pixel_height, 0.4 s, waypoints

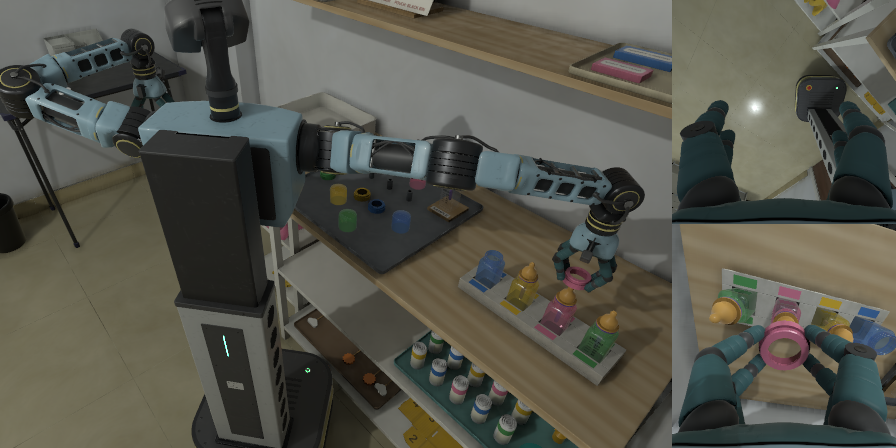R 521 699 698, 0 100 -1, -80 0 60, 39, tips 19 -27 130, 19 28 131, -19 28 131, -19 -28 131. L -525 603 1243, 0 100 0, 99 0 -17, 112, tips 19 66 131, 19 -66 131, -19 -66 131, -19 66 131. Base. Camera 893, 0 62 78, 100 0 0

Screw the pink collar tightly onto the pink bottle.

R570289148500500500485t500514497i500477492m500477492r500523492 L157120290 B500500500
